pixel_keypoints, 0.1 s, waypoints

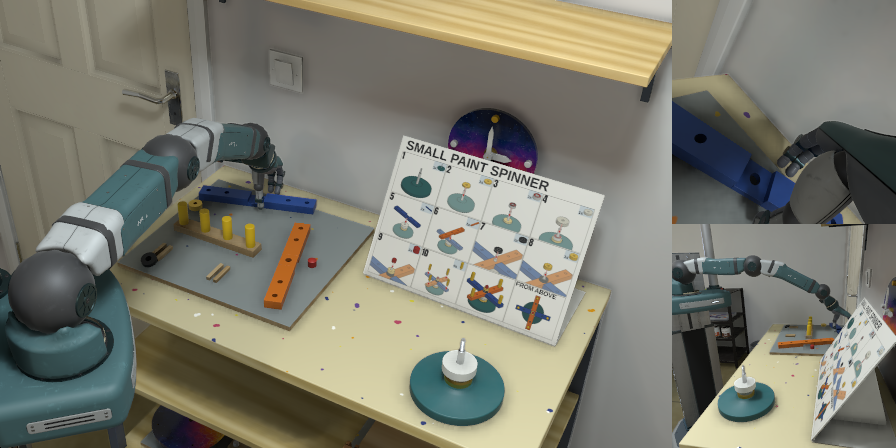R -158 -66 2000, -4 82 58, 35 -53 77, 54, tips 15 11 124, 21 81 125, 4 79 126. Camera 1135, 2 -82 -57

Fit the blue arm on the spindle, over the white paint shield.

R431393502424471504436449501t500504500i500497500m500498500
